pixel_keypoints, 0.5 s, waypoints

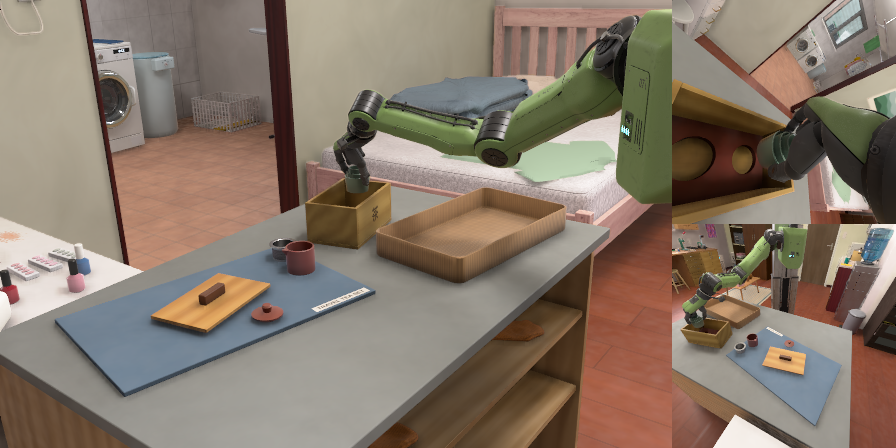R 47 -113 1673, 27 78 56, -58 -33 74, 35, tips 16 12 125, 15 80 126, 6 45 63, -11 43 55. Base. Camera 608, -5 -94 -35

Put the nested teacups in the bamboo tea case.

R507402512526468517515461509t500512499i501488499m500500500r500500500 B500500500
